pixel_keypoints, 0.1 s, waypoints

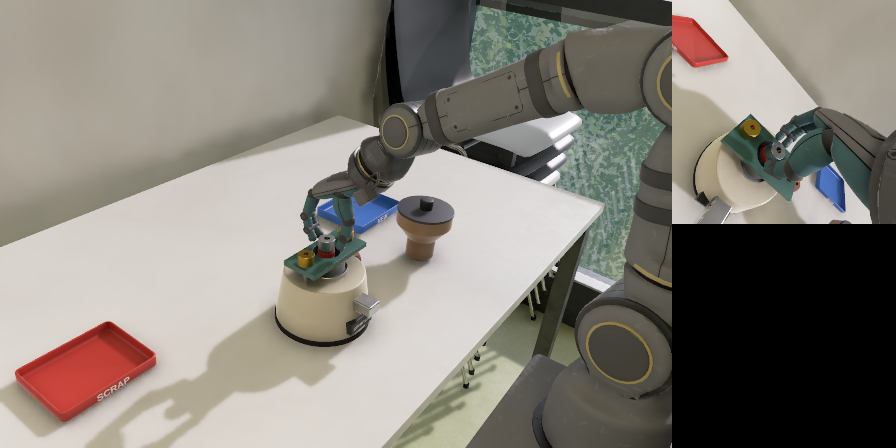R -11 19 873, -6 87 49, -79 -34 51, 30, tips 13 18 105, 20 61 105, 6 60 105. Base. Camera 1334, 6 -86 -50

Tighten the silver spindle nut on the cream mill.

R495403499506522512475516487t500500500i500501500m500500500 B500500500
